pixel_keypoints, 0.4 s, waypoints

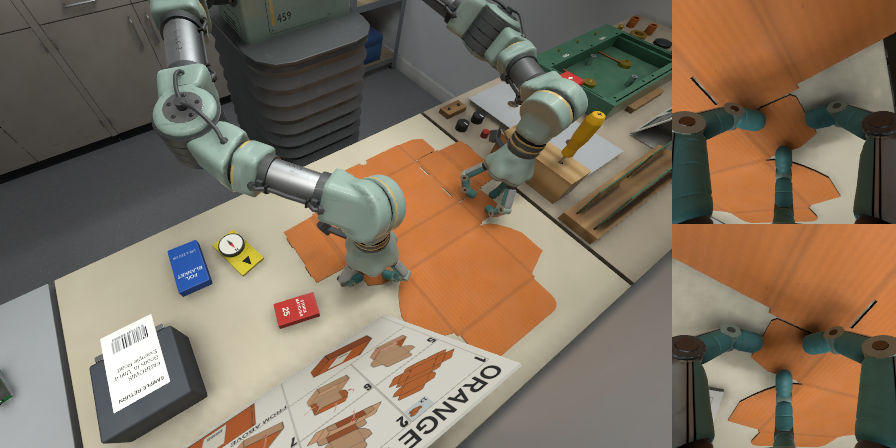R 72 90 626, 12 47 87, 84 -52 17, 42, tips 0 -31 134, 24 14 133, -24 14 133. L 335 -51 721, -14 61 78, 83 -37 43, 42, tips 0 31 133, 24 -14 132, -24 -14 133. Base. Camera 578, 1 -55 -84

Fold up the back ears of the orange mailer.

R537510437534558457557532444t500505499i499499499m501499499 L684383447653449444640457438t500495499i500501500m500500500 B500499500
